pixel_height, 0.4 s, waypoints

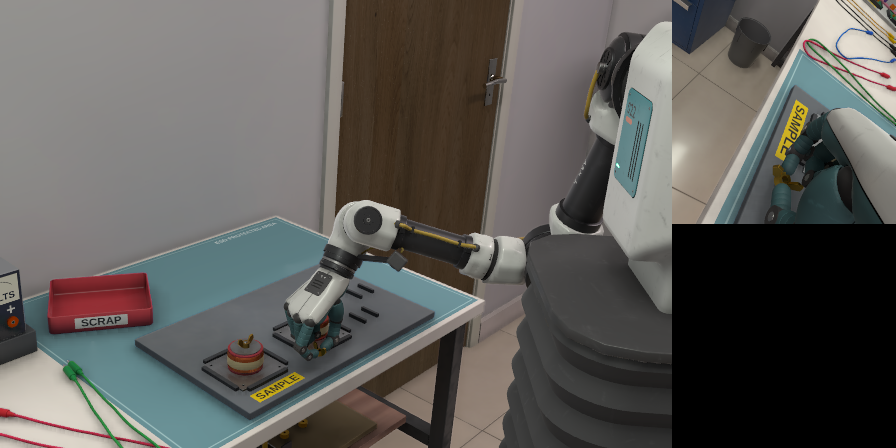R 5 681 1111, 3 100 -2, -69 0 -73, 2, tips 18 34 106, 19 57 108, 6 44 65, -10 41 58, -21 41 53. Base. Camera 719, 2 38 93, 100 -5 0

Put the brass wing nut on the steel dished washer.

R314336050499489500498t501503498i501496498m500501500r499502499l500500500 B500500500
